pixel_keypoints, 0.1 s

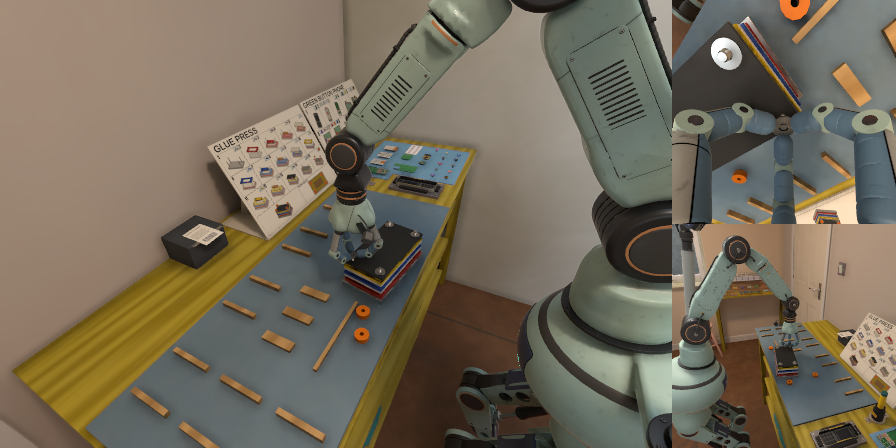R 37 71 725, 4 82 57, -97 -10 21, 16, tips 0 -17 132, 14 7 133, -13 7 133. Base. Camera 575, -5 -82 -58

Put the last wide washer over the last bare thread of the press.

R515479502520547504511546499t500503498i495498497m506498497
